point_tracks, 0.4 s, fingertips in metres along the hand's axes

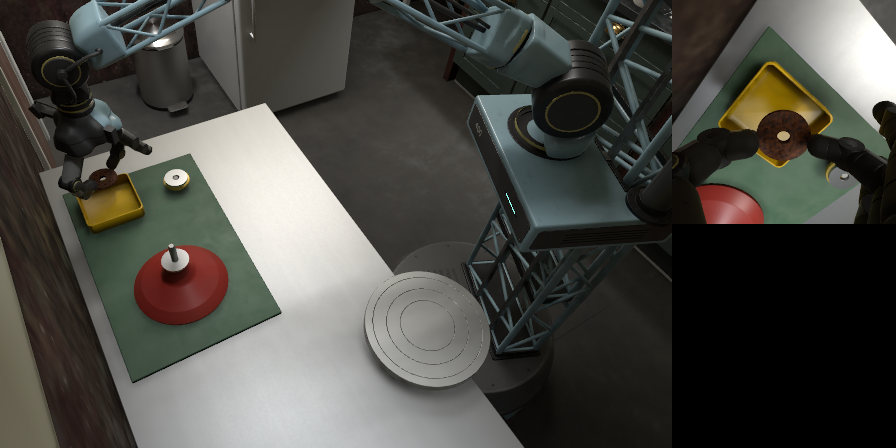R -459 -93 1038, -10 60 79, 35 -72 60, 43, tips 0 -35 158, 30 94 176, 0 32 160, -30 104 173. Camera 892, 8 -61 -79
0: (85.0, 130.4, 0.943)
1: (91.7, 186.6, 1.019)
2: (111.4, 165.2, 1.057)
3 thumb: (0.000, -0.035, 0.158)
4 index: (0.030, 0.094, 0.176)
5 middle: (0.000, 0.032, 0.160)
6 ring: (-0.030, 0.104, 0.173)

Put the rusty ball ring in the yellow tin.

0: (91.4, 149.1, 0.967)
1: (100.6, 200.8, 1.046)
2: (113.0, 183.7, 1.076)
3 thumb: (0.000, -0.030, 0.156)
5 middle: (0.000, 0.023, 0.157)
6 ring: (-0.030, 0.108, 0.170)
